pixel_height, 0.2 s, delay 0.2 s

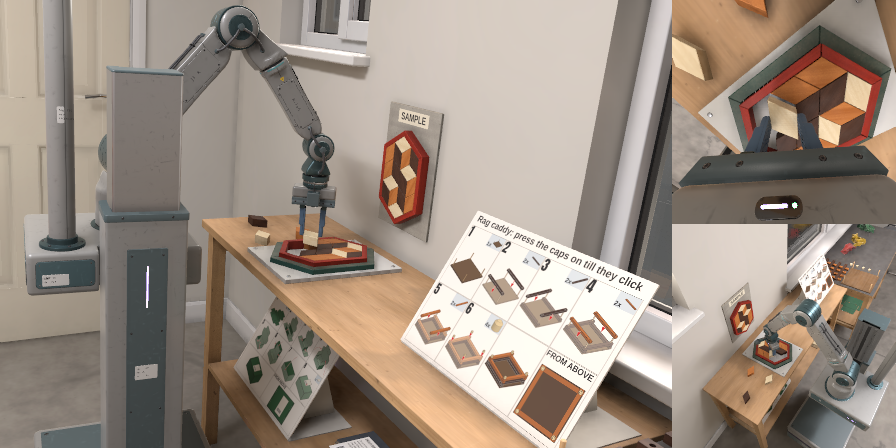R -20 510 1731, 0 100 1, 100 0 -4, 38. Base. Camera 585, 2 27 96, 100 -9 0

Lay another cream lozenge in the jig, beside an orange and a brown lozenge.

R310231070500500500491 B500500500
